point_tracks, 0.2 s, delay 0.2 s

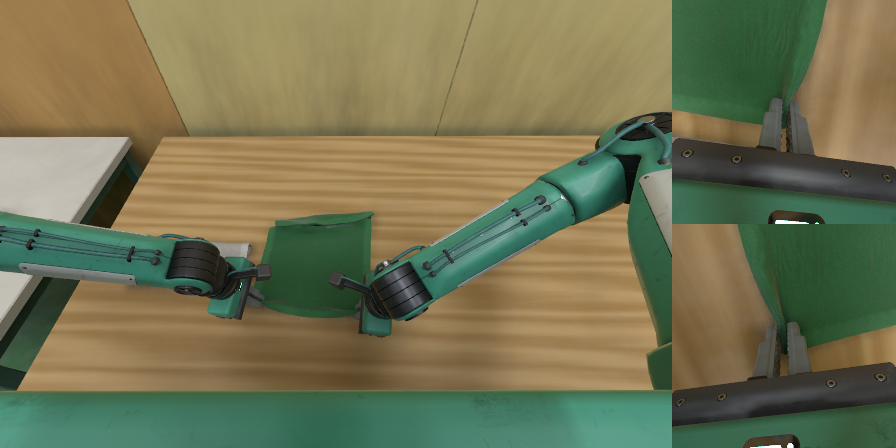R 53 189 636, -23 42 88, 13 -88 46, 9. L -174 169 652, 27 48 83, -12 88 -47, 6. Base. Head 0 52. Camera 1435, 0 -61 -79
0: (380.0, 300.0, 0.531)
1: (359.0, 317.7, 0.630)
2: (360.2, 304.1, 0.643)
10: (224.5, 282.5, 0.552)
11: (254.8, 305.6, 0.646)
12: (257.7, 293.7, 0.658)
base: (0.000, 0.000, 0.000)
head: (-0.001, 0.907)

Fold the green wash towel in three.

0: (379.9, 300.6, 0.531)
1: (359.3, 315.1, 0.633)
2: (360.3, 304.2, 0.643)
10: (224.5, 283.8, 0.552)
11: (255.4, 304.5, 0.649)
12: (258.1, 293.0, 0.659)
head: (-0.003, 0.907)
